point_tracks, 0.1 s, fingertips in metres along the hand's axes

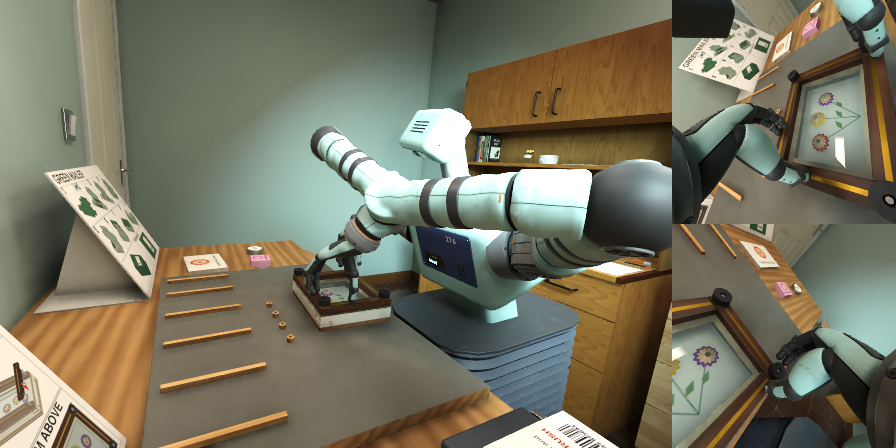R 30 94 762, -5 98 18, -56 -18 81, 33, tips 12 17 104, 20 62 105, 6 62 105. L -6 126 607, -5 98 19, 92 12 -38, 61, tips 12 -2 104, 21 -75 105, 5 -76 104. Base. Camera 1131, 5 -98 -19
0: (350.7, 212.5, 0.740)
1: (354.8, 266.9, 0.741)
2: (341.4, 260.6, 0.783)
3 thumb: (0.012, 0.017, 0.104)
4 index: (0.020, 0.062, 0.105)
5 middle: (0.006, 0.062, 0.105)
10: (335.1, 227.8, 0.584)
11: (352.2, 296.0, 0.592)
12: (312.1, 287.2, 0.622)
13 thumb: (0.012, -0.002, 0.104)
14 index: (0.021, -0.075, 0.105)
15 middle: (0.005, -0.076, 0.104)
base: (0.000, 0.000, 0.000)

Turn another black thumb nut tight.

0: (350.5, 212.3, 0.739)
1: (354.6, 266.9, 0.739)
2: (341.0, 260.5, 0.782)
3 thumb: (0.012, 0.017, 0.105)
5 middle: (0.006, 0.063, 0.105)
10: (334.7, 232.2, 0.585)
11: (351.9, 299.9, 0.593)
12: (312.7, 291.5, 0.622)
13 thumb: (0.013, -0.003, 0.104)
14 index: (0.021, -0.076, 0.105)
15 middle: (0.005, -0.076, 0.106)
